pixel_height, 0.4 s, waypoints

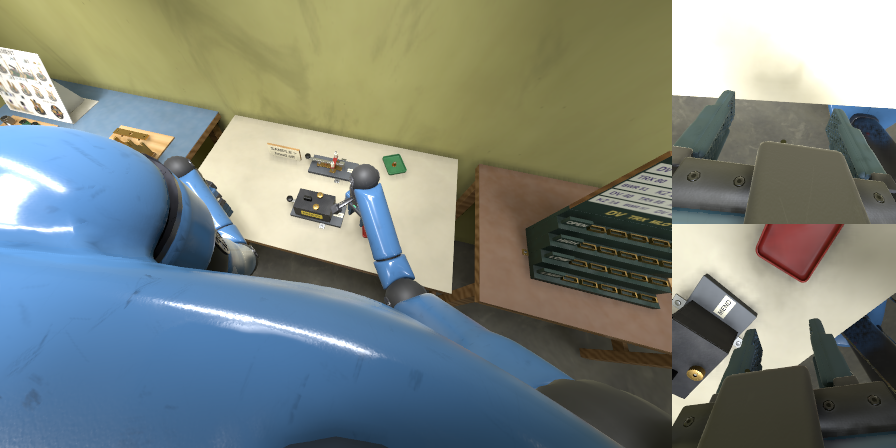R 77 706 366, 1 100 0, 63 0 -78, 50. L -445 732 416, 1 100 0, 93 0 -38, 94. Base. Camera 855, 0 90 43, 100 0 0

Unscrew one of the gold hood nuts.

R355221137500510501500 L215208123500500501500
